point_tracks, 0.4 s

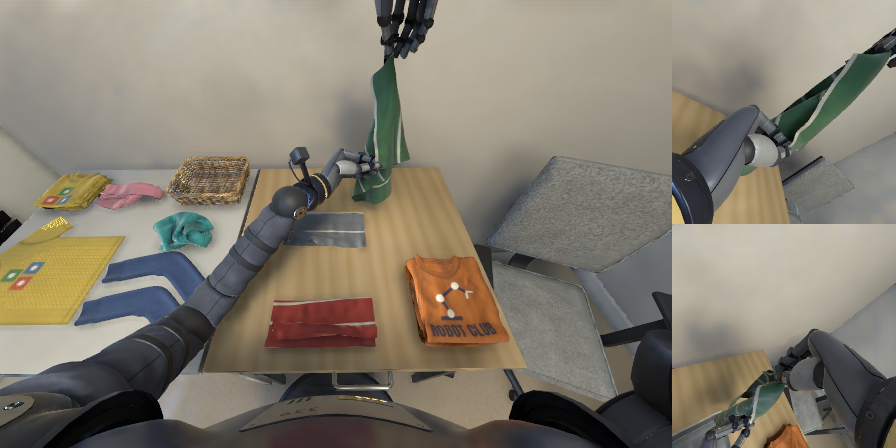R 98 -312 408, 6 45 89, 72 -64 27, 0, tips 14 40 125, 21 51 126, 5 49 126, -13 47 121, -28 49 109. L 91 -142 538, 99 -5 10, 10 78 -61, 0, tips 13 -42 125, 17 -51 126, 3 -49 125, -13 -47 122, -27 -49 110. Base. Head 0 52. Camera 1407, 0 -61 -79
0: (404.6, -59.7, 0.301)
1: (387.0, 47.7, 0.405)
2: (394.5, 42.7, 0.411)
3: (0.014, 0.040, 0.125)
4: (0.021, 0.051, 0.126)
5: (0.005, 0.049, 0.126)
6: (-0.013, 0.047, 0.121)
7: (-0.028, 0.049, 0.109)
10: (322.7, 163.2, 0.526)
11: (375.4, 164.4, 0.532)
12: (373.6, 159.0, 0.544)
13: (0.013, -0.042, 0.125)
14: (0.017, -0.051, 0.126)
15: (0.003, -0.049, 0.125)
16: (-0.013, -0.047, 0.122)
17: (-0.027, -0.049, 0.110)
base: (0.000, 0.000, 0.000)
head: (0.001, 0.909)

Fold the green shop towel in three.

0: (407.7, -59.5, 0.301)
1: (388.2, 47.9, 0.405)
2: (395.2, 43.0, 0.411)
3: (0.017, 0.067, 0.114)
4: (0.020, 0.038, 0.120)
5: (0.005, 0.041, 0.122)
10: (318.5, 156.9, 0.516)
11: (371.8, 161.5, 0.527)
12: (370.2, 156.0, 0.539)
13: (0.018, -0.064, 0.115)
14: (0.019, -0.037, 0.120)
15: (0.005, -0.044, 0.122)
head: (-0.001, 0.908)
